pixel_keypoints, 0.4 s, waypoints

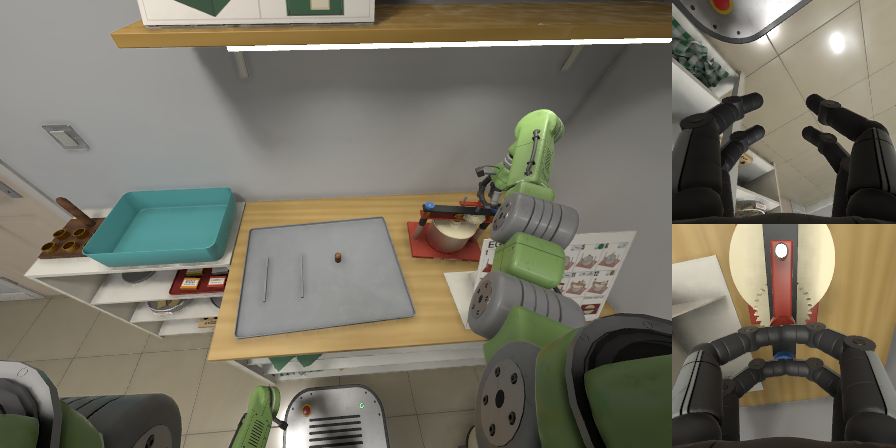R 489 -65 758, 0 63 77, 8 -77 63, 0, tips 18 -6 129, 18 4 129, -18 6 130, -18 -3 130. L -261 683 830, -23 70 67, -45 54 -71, 40, tips 18 28 147, 18 -28 147, -18 -28 147, -18 28 147. Base. Camera 1621, 0 -64 -77

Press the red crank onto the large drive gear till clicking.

R669425500650474496648463504t501523480i500467467m500467467r500533466 L427777501421797505430774496i500500500m500500500r500501500 B500500500
